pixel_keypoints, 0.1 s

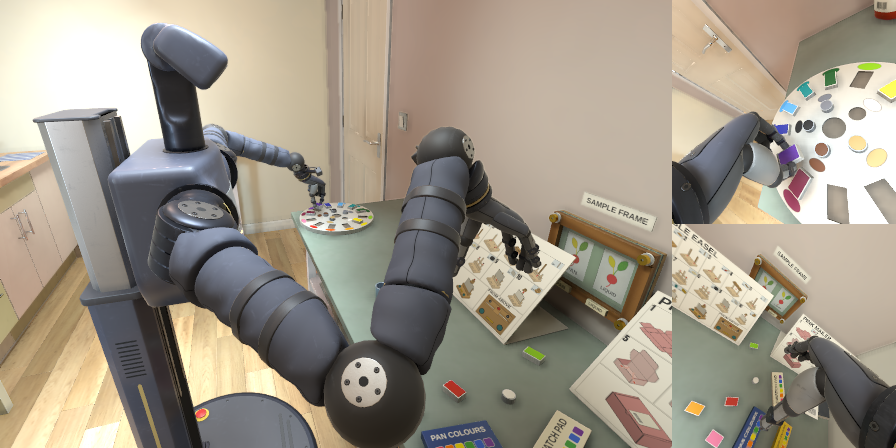R 247 67 608, 2 91 41, 97 -11 21, 96, tips 15 -12 123, 21 106 124, 4 106 125, -13 107 122, -28 104 102. L -76 -87 1541, 2 92 40, -61 33 -72, 11, tips 15 -28 124, 16 -63 126, 6 -45 62, -10 -43 55, -22 -42 51. Base. Camera 604, -2 -91 -41

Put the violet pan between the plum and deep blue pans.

R659457500 L479428517479469520481467514t502486496i502515495m500500500r500500500l500500500 B500500500
